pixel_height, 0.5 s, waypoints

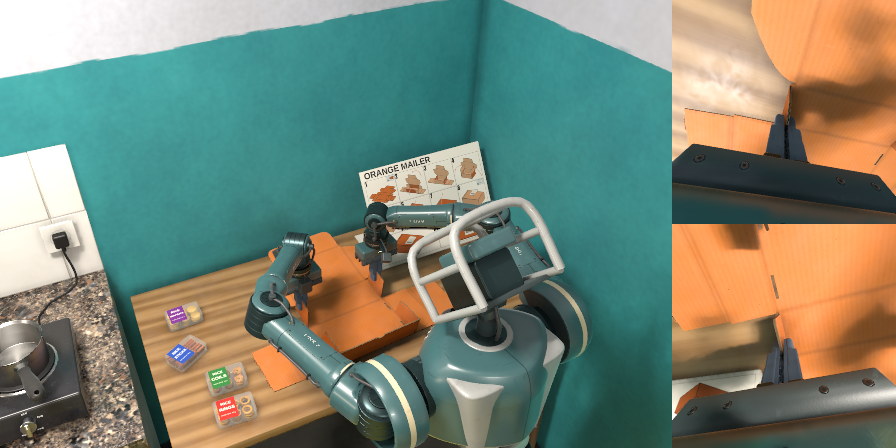R 74 1188 1399, -1 100 2, -88 0 -48, 3. L -132 1187 1285, -1 100 3, 88 0 48, 3. Base. Camera 1252, -2 58 81, 100 3 0

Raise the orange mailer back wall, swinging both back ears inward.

R380278071538500520501 L304307071537499522501 B500500500
